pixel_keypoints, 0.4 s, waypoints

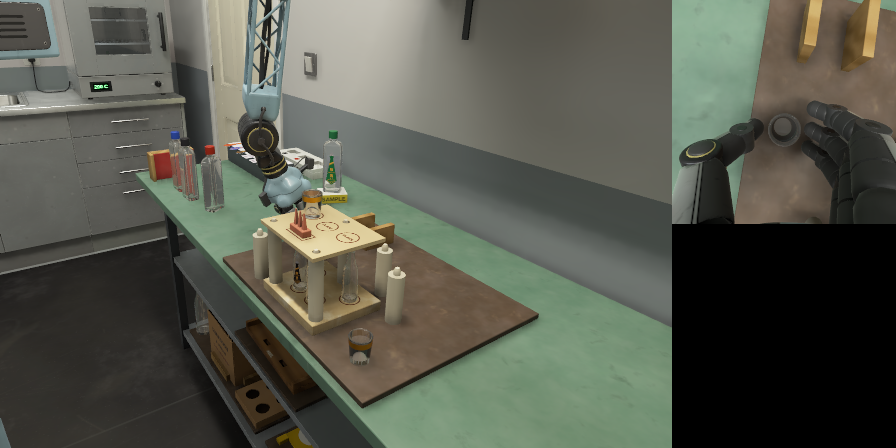R -79 12 1183, 32 75 58, 65 27 -71, 53, tips 0 -39 176, 30 38 178, 0 38 178, -30 37 178. Base. Camera 550, 2 -92 -40

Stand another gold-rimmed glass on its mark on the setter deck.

R449449500461501496474511505t500506500i500493500m500493500r500493500 B500500500
